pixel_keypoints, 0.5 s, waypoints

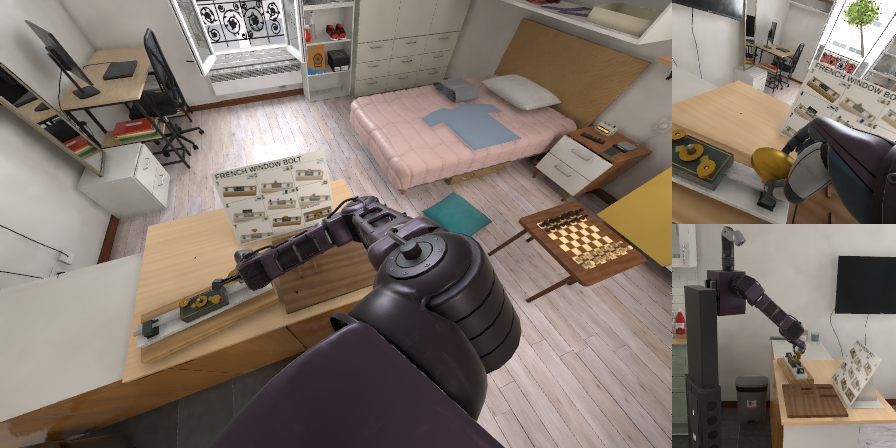R -280 142 656, -35 64 68, -36 -77 54, 23, tips 13 15 104, 12 63 105, 5 38 53, -8 36 47, -18 35 43. Base. Head -48 55. Camera 809, 0 -57 -82

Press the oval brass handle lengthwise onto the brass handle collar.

R352565455356604465355591453t501522495i504479495m500500500r500500500l501499501 B500500500
